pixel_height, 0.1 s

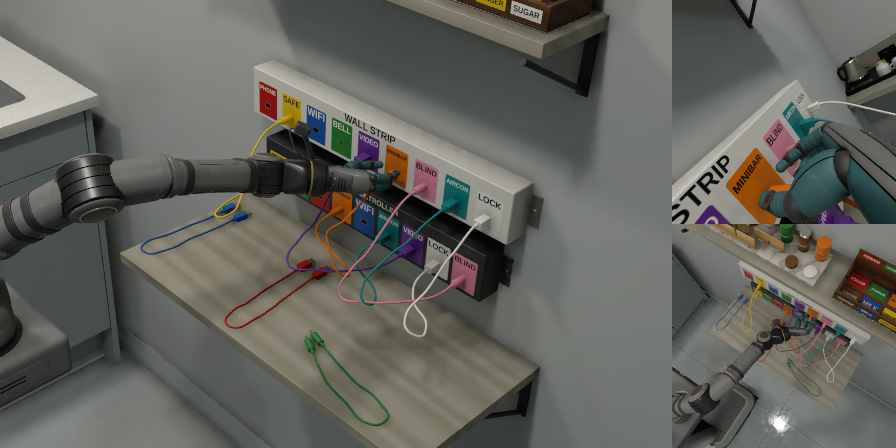R 115 848 1458, 68 15 71, 72 2 -69, 15, tips 13 21 105, 13 58 106, 6 37 62. Base. Camera 1139, 2 55 83, 100 -3 0

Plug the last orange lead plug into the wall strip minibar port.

R386169291496495504501t500499500i500501500m500500500 B500500500
